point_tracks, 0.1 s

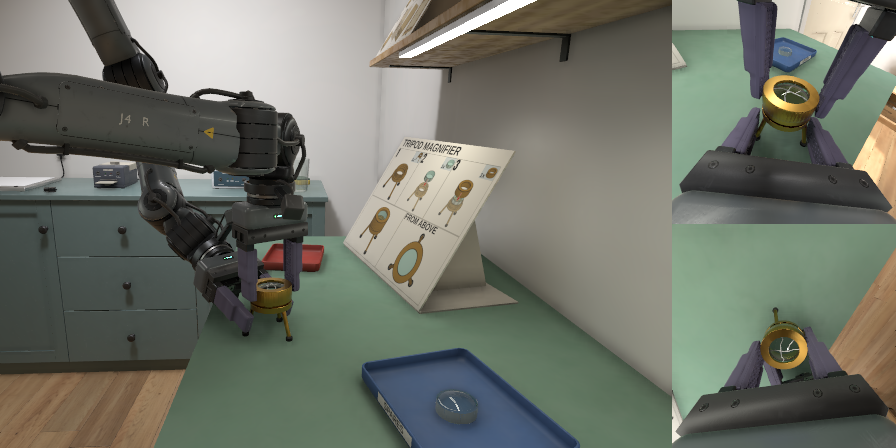R -94 89 674, -2 97 23, -80 12 -59, 59. L -104 130 692, 68 52 -52, -67 16 -72, 65. Base. Camera 317, 2 -97 -23
0: (269.2, 202.8, 0.647)
1: (293.5, 279.5, 0.697)
2: (245.1, 290.3, 0.651)
10: (220.0, 265.2, 0.755)
11: (241.0, 319.8, 0.661)
12: (286.1, 302.9, 0.723)
base: (0.000, 0.000, 0.000)

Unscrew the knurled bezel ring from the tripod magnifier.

0: (269.2, 202.9, 0.646)
1: (282.5, 277.6, 0.704)
2: (255.9, 292.2, 0.645)
10: (220.0, 266.4, 0.756)
11: (243.7, 320.4, 0.667)
12: (283.0, 305.8, 0.720)
